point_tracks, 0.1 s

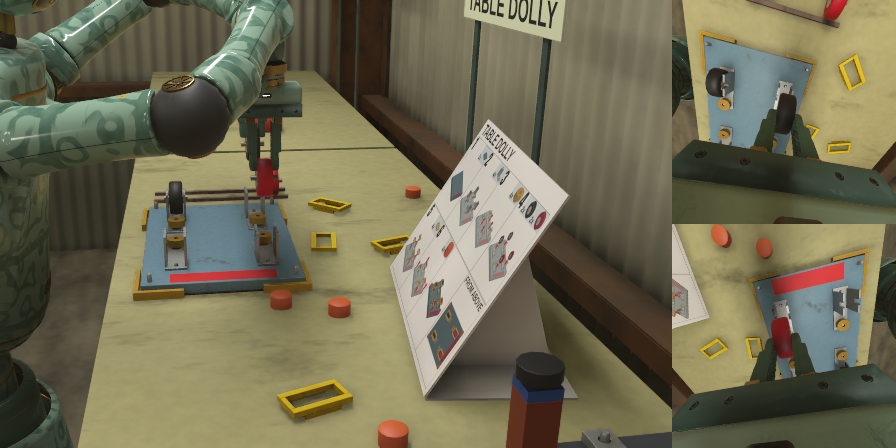R -111 -96 1230, -2 94 33, -98 4 -19, 22. L -150 -168 1434, -2 94 33, 98 -5 18, 22. Base. Camera 495, 2 -94 -33
0: (262.3, 82.6, 1.191)
1: (276.4, 160.5, 1.234)
2: (249.4, 161.2, 1.226)
10: (250.0, 61.2, 1.395)
11: (262.9, 128.7, 1.438)
12: (239.6, 129.2, 1.431)
base: (0.000, 0.000, 0.000)

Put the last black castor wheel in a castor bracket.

0: (261.6, 81.7, 1.192)
1: (268.8, 159.8, 1.233)
2: (255.8, 160.1, 1.230)
10: (249.4, 60.7, 1.396)
11: (256.4, 128.2, 1.437)
12: (245.2, 128.5, 1.434)
base: (0.002, -0.011, 0.000)
